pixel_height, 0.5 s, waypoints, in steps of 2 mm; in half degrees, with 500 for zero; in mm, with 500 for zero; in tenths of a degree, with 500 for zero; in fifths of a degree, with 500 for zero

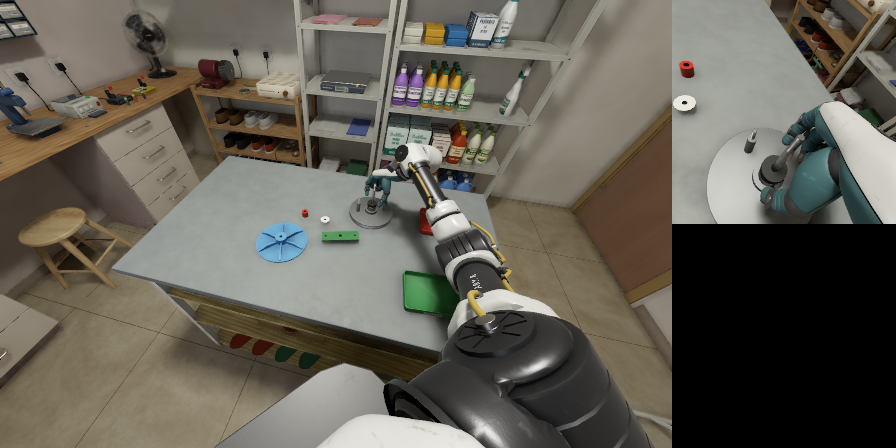R 139 543 643, -24 96 -16, -54 0 84, 35, tips 15 12 124, 15 81 125, 7 44 70, -10 41 62, -22 40 56. Base. Head -33 45. Camera 1460, 1 73 69, 100 -1 0

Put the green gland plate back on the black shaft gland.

R371179504500507501498t500501500i500500500m500499503r500500503l501499503 B500500500
